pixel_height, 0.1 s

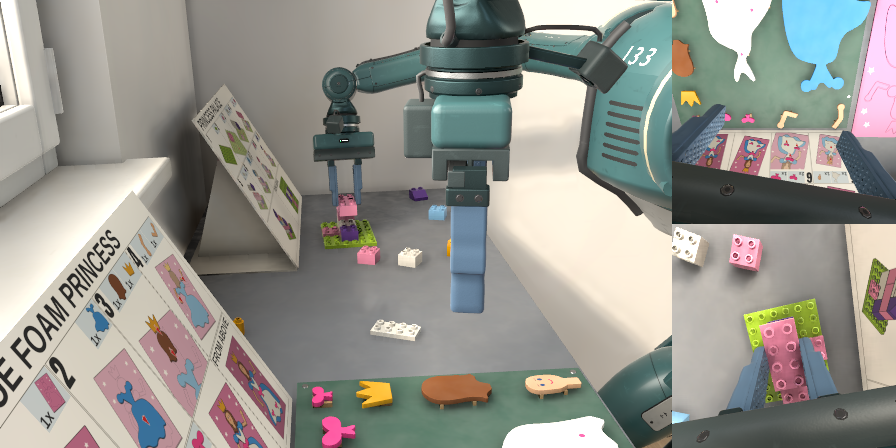R 4 383 1260, 2 96 -27, -100 0 -8, 31. L 88 192 474, 0 100 0, -20 0 -98, 110. Base. Camera 461, -1 32 95, 100 4 0

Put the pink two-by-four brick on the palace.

R346201072500500500469 B500500500
